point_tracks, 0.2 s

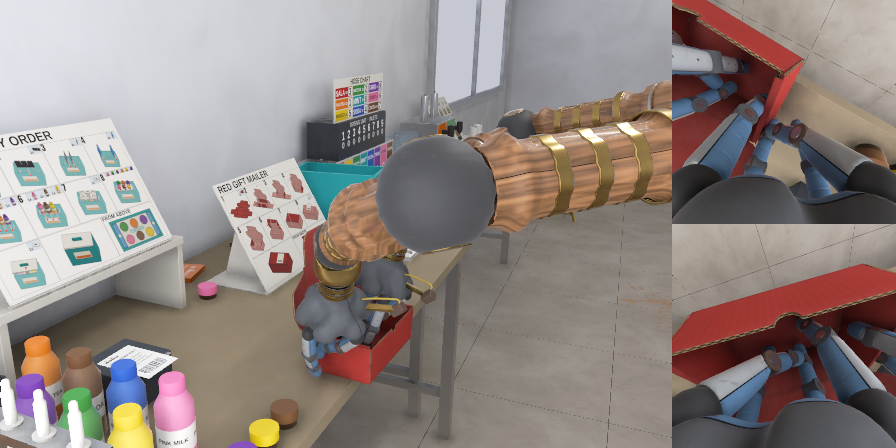R 57 230 1279, -27 93 26, -96 -23 -16, 0, tips 0 27 160, 34 4 189, -1 36 190, -39 4 190. L -9 246 1156, -5 76 65, 66 51 -55, 0, tips 0 -24 162, 34 -5 190, -4 -27 187, -33 -3 189. Base. Camera 1377, 0 -96 -29
0: (379.6, 282.4, 1.247)
1: (367.4, 336.3, 1.280)
2: (358.1, 334.3, 1.277)
3: (0.000, 0.027, 0.160)
4: (0.034, 0.004, 0.189)
5: (-0.001, 0.036, 0.190)
6: (-0.039, 0.004, 0.190)
10: (333.4, 312.3, 1.079)
11: (334.0, 359.1, 1.151)
12: (326.9, 352.3, 1.162)
13: (0.000, -0.024, 0.162)
14: (0.034, -0.005, 0.190)
15: (-0.004, -0.027, 0.187)
16: (-0.033, -0.003, 0.189)
base: (0.000, 0.000, 0.000)

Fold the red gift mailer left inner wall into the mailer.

0: (379.4, 288.0, 1.252)
1: (368.2, 341.8, 1.285)
2: (358.9, 339.9, 1.282)
3: (0.000, 0.028, 0.159)
4: (0.041, 0.000, 0.191)
5: (-0.001, 0.033, 0.190)
6: (-0.048, -0.003, 0.192)
10: (336.3, 312.8, 1.076)
11: (334.7, 359.7, 1.148)
12: (327.3, 353.0, 1.158)
13: (0.000, -0.025, 0.161)
14: (-0.009, 0.002, 0.171)
15: (0.024, -0.018, 0.182)
16: (-0.032, -0.003, 0.189)
